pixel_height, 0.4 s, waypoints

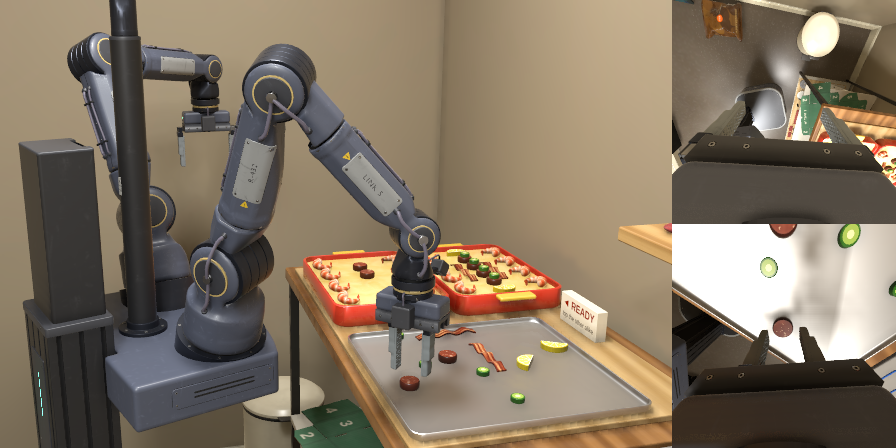R 124 543 1172, 0 100 0, 86 0 -51, 43. L -318 336 1908, 0 100 0, 95 0 31, 110. Base. Camera 601, 0 25 97, 100 0 0

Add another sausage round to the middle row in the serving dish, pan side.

R409377031 L207159265 B500500500
